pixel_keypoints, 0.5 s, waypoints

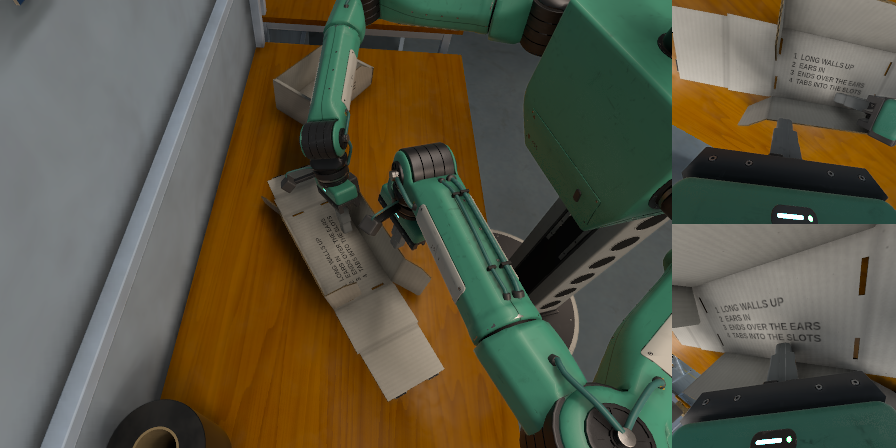R 21 5 916, 22 79 57, -42 -45 79, 0. L 115 31 777, -5 52 85, -46 -77 44, 0. Base. Camera 789, 3 -54 -84

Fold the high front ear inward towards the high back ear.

R497438511511509511507503511 L595518572578558562584570562 B500500500
